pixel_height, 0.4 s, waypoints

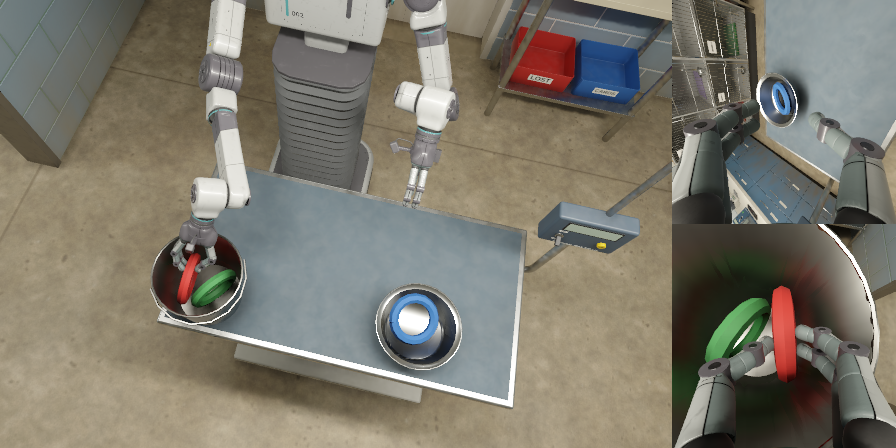R -316 1275 430, -29 82 -49, -96 -21 21, 21, tips 0 -19 144, 12 20 146, -12 20 147. L 250 1120 575, -15 77 -62, 17 64 75, 54, tips 0 37 146, 12 -34 147, -12 -35 146. Camera 1445, 5 91 40, 100 -5 0

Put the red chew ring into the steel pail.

R190266163501500500485t500527487i500476490m500476490 L410195324500499500501t500500500i500501500m500500500
